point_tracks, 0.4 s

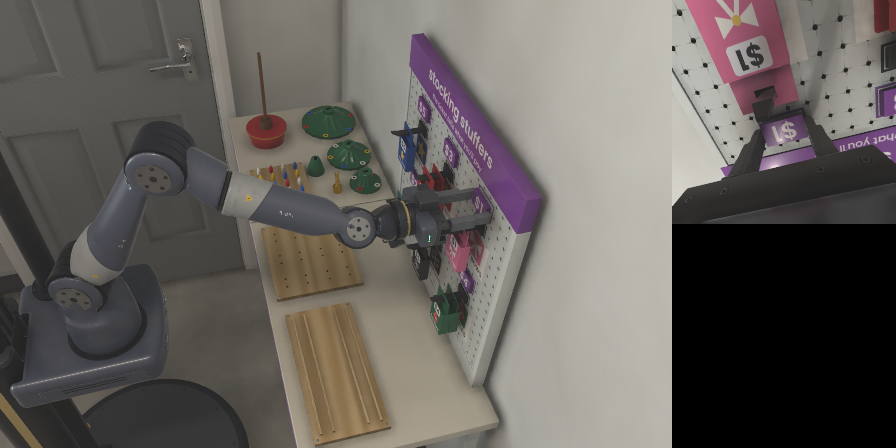R 248 -32 1088, 97 -17 16, -23 -68 69, 55. Base. Camera 1177, 0 -71 -71
0: (410.2, 216.2, 1.069)
1: (482.7, 219.2, 1.063)
2: (466.3, 191.4, 1.114)
base: (0.000, 0.000, 0.000)

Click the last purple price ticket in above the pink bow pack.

0: (416.9, 214.2, 1.070)
1: (488.2, 215.3, 1.067)
2: (473.7, 191.3, 1.112)
base: (-0.001, 0.000, 0.000)
